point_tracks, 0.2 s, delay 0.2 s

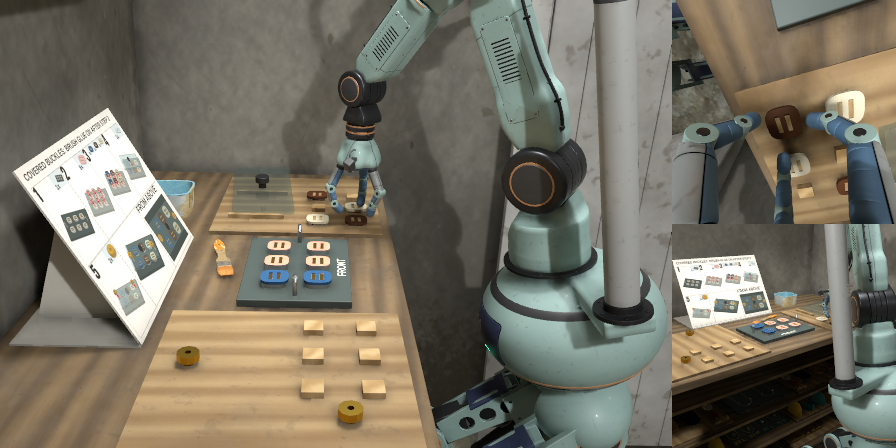R 44 -39 1474, -3 93 36, -72 -28 64, 59, tips 0 -38 146, 32 18 146, -33 19 146. Base. Camera 539, 3 -93 -36
0: (358.2, 150.2, 1.431)
1: (369.5, 209.7, 1.449)
2: (342.3, 200.2, 1.499)
3: (0.000, -0.038, 0.146)
4: (0.032, 0.018, 0.146)
5: (-0.033, 0.019, 0.146)
base: (0.000, 0.000, 0.000)

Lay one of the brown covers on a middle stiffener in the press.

0: (358.0, 157.2, 1.436)
1: (369.3, 216.4, 1.454)
2: (342.0, 206.7, 1.504)
3: (0.000, -0.037, 0.146)
